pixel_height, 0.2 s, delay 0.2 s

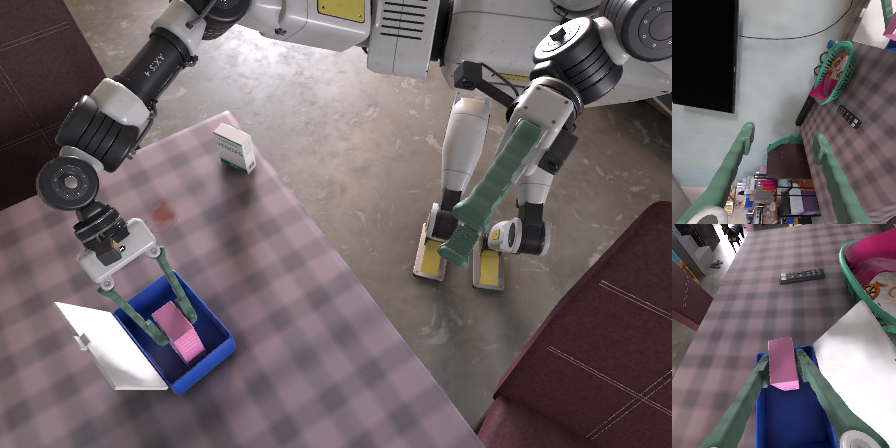R -245 765 323, 48 71 -51, -73 0 -69, 33. L 127 458 290, -58 17 -80, 4 98 18, 90. Camera 880, 0 84 55, 100 0 0

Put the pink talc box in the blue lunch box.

R173323115500500500518 L465232422
